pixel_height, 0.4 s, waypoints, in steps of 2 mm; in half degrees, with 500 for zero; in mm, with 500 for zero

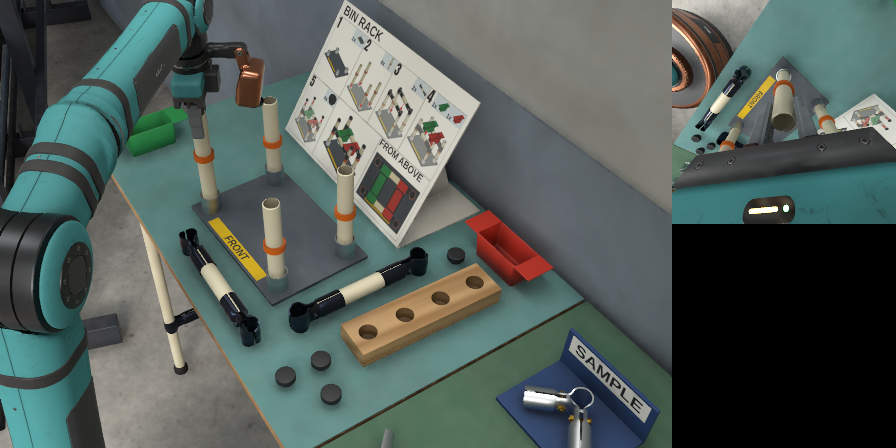R -239 795 1081, 0 100 0, 1 0 100, 27. Camera 1798, 0 69 72, 100 0 0

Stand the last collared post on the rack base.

R199130496500500500474
